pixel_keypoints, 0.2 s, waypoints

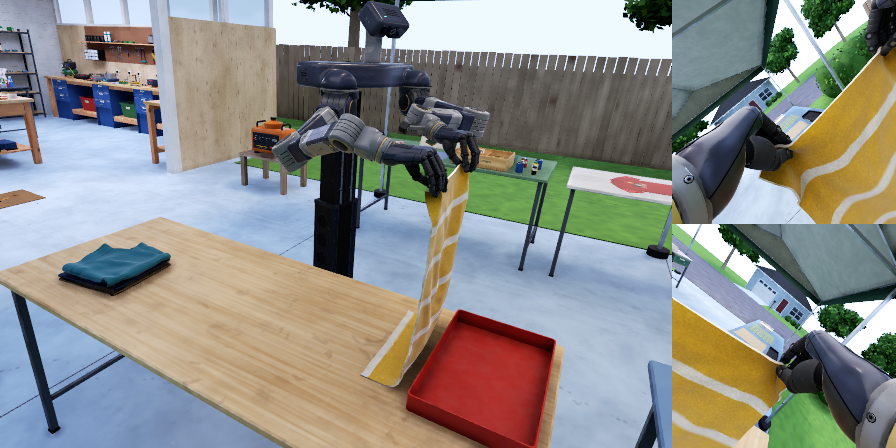R 223 -75 947, 50 86 11, 78 -39 -49, 0, tips 19 50 121, 20 60 125, 4 44 124, -12 47 122, -28 49 109. L 356 -153 1171, 31 94 -11, -52 27 81, 0, tips 14 -40 124, 22 -50 125, 3 -49 126, -13 -47 122, -28 -49 109. Base. Camera 1627, 4 -93 -37

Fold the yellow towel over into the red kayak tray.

R574376500596450500604444500t503531478i500476489m502491494r500501500 L615354500t508456473i495526485m503513493r500500500l500500500 B500500500
